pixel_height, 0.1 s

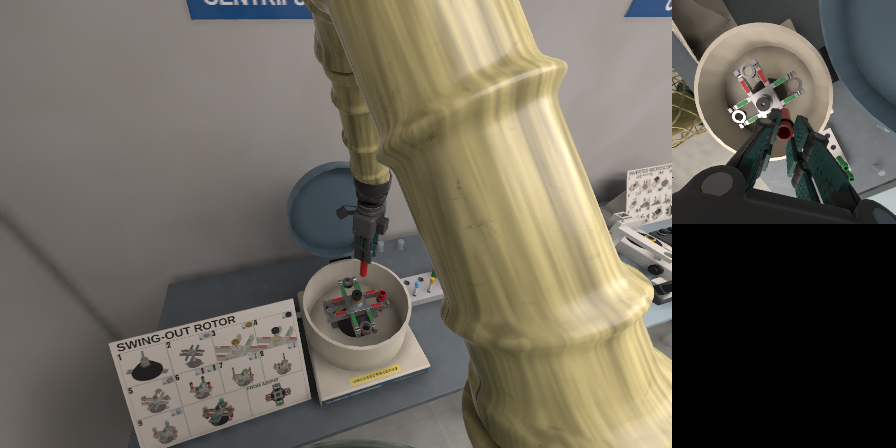R 83 533 550, -1 100 0, 51 0 86, 18. Base. Camera 855, 0 62 79, 100 0 0

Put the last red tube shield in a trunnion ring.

R349261311500490500482 B500500500
